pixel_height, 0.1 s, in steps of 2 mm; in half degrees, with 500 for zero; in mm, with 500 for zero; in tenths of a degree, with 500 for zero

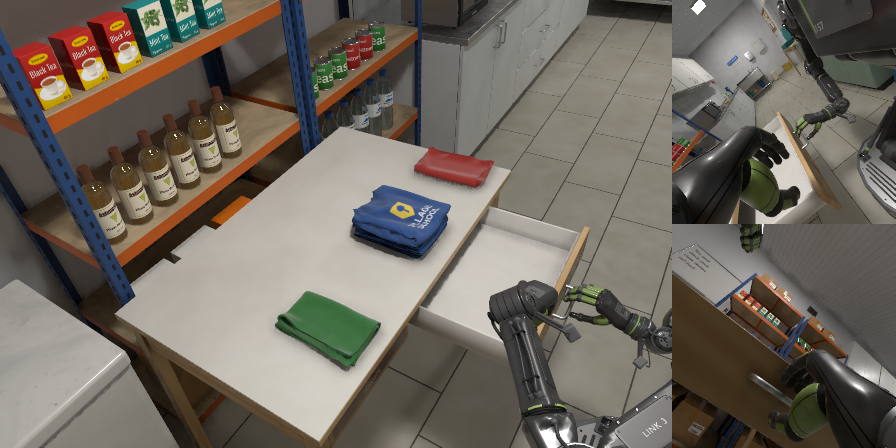R 530 1138 940, -74 41 53, -34 -91 22, 41, tips 15 19 124, 19 75 125, 3 74 126, -12 71 121, -29 72 110. L 348 912 722, 13 98 17, -63 21 -75, 40, tips 15 -19 124, 21 -74 125, 4 -74 126, -13 -75 122, -28 -77 109. Base. Camera 1872, -6 64 77, 100 10 0

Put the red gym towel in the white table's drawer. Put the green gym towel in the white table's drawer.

R571306367500500500499t500501500i502499500m500500500r500504500l501504499 L538319480500500500501t500500500i500500500m500500500r500500500l500500500
